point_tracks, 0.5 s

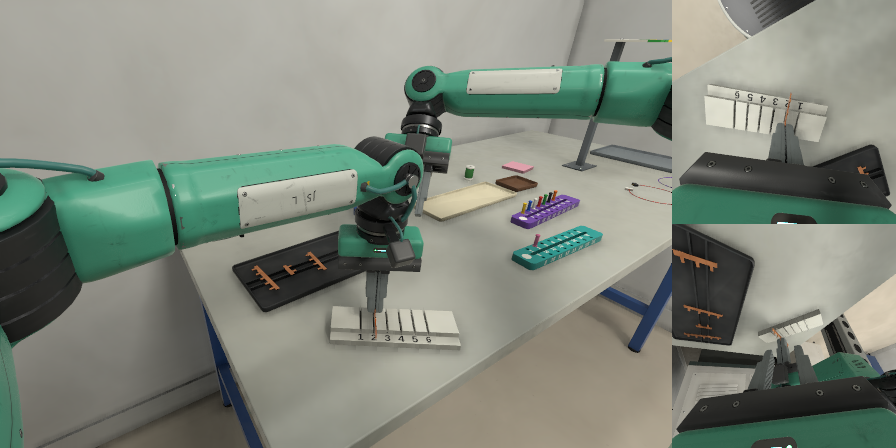R 119 -29 600, -20 97 -14, 94 16 -29, 30. L 59 118 535, -1 89 46, -100 -3 5, 1. Camera 404, 0 -88 -47
0: (417.8, 139.5, 0.617)
1: (390.7, 204.0, 0.608)
2: (420.7, 208.2, 0.593)
10: (379.1, 231.4, 0.480)
11: (367.3, 301.1, 0.536)
12: (381.0, 301.6, 0.535)

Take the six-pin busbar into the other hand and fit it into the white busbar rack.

0: (416.9, 139.3, 0.616)
1: (389.9, 203.9, 0.607)
2: (419.9, 208.1, 0.592)
10: (379.4, 231.2, 0.480)
11: (367.7, 300.8, 0.536)
12: (381.1, 301.3, 0.535)
